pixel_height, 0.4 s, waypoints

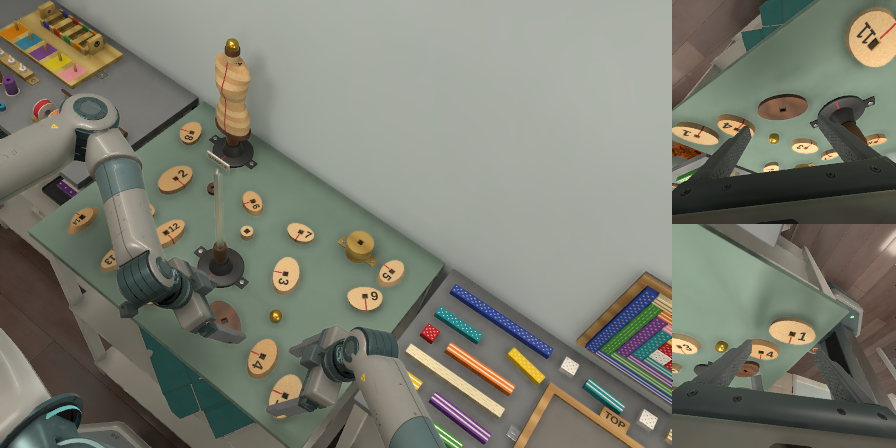R 52 1141 447, -46 88 14, -30 0 -95, 110. L -75 1143 584, 45 86 25, -49 0 87, 118. Base. Camera 1199, 10 81 58, 99 -13 0

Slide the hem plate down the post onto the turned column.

R286386055501509504500 L224309056 B500500500
